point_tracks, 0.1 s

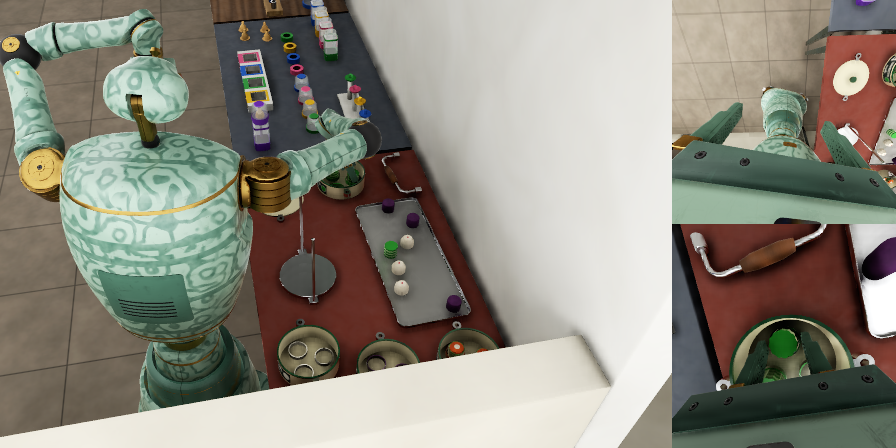R 51 -162 2007, 32 61 72, 21 70 -68, 47. L -461 -318 1665, -1 70 71, 100 4 -2, 110. Base. Camera 2134, 2 -70 -71
0: (339.3, 144.9, 1.920)
1: (349.0, 164.8, 2.029)
2: (353.7, 178.4, 1.984)
10: (149.4, 60.8, 1.580)
11: (183.1, 102.4, 1.663)
12: (133.7, 100.5, 1.667)
base: (0.000, 0.000, 0.000)

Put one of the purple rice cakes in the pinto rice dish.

0: (342.8, 139.6, 1.895)
1: (352.8, 159.7, 2.006)
2: (357.1, 175.0, 1.956)
10: (149.3, 60.8, 1.579)
11: (183.0, 102.4, 1.663)
12: (133.6, 100.5, 1.666)
